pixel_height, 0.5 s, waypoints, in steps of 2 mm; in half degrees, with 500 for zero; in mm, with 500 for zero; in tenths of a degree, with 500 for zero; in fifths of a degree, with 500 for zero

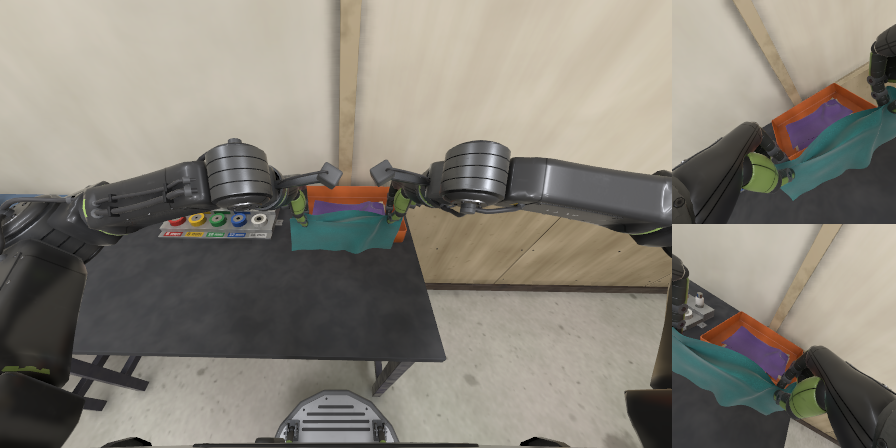R 117 332 344, -15 99 8, -1 -8 100, 0, tips 16 40 123, 18 55 124, 7 45 62, -10 43 56, -22 42 51. L -66 332 339, 15 99 8, -1 8 -100, 0, tips 15 -37 125, 16 -52 126, 6 -45 63, -11 -43 56, -22 -42 51. Base. Head 0 46. Camera 1397, 0 72 69, 100 0 0

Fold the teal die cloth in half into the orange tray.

R390203531500501500501t501517493i502485494m500500501r500500500l501499501 L309204531500500500501t501487496i502514495m500500500r500500500l500500501 B500501500 E499500
